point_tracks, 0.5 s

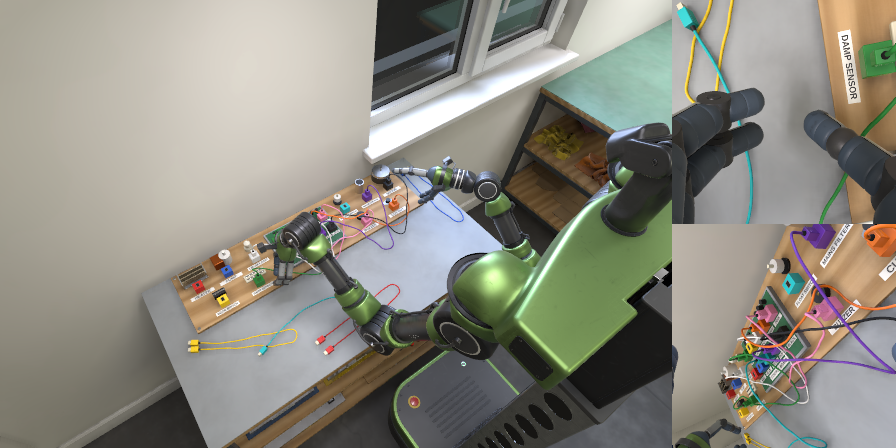R 234 -123 1309, -68 10 73, 65 54 53, 126, tips 0 -75 146, 12 74 146, -12 74 146. L -170 154 1225, -28 80 53, -32 -60 74, 24, tips 0 21 146, 12 -20 146, -12 -20 146. Base. Camera 1995, -2 -61 -79
0: (442.2, 177.1, 1.221)
1: (396.0, 170.0, 1.270)
2: (421.7, 197.3, 1.347)
3: (0.000, -0.075, 0.146)
4: (0.012, 0.074, 0.146)
5: (-0.012, 0.074, 0.146)
10: (285.9, 243.6, 1.162)
11: (275.7, 270.1, 1.241)
12: (278.9, 280.3, 1.209)
13: (0.000, 0.021, 0.146)
14: (0.012, -0.020, 0.146)
15: (-0.012, -0.020, 0.146)
base: (0.000, 0.000, 0.000)

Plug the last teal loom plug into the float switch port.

0: (442.2, 177.1, 1.222)
1: (395.9, 170.0, 1.270)
2: (421.7, 197.3, 1.348)
3: (0.000, -0.075, 0.145)
10: (283.5, 287.8, 1.139)
11: (259.5, 316.4, 1.180)
12: (265.1, 326.9, 1.149)
13: (0.000, 0.022, 0.146)
15: (-0.012, -0.020, 0.147)
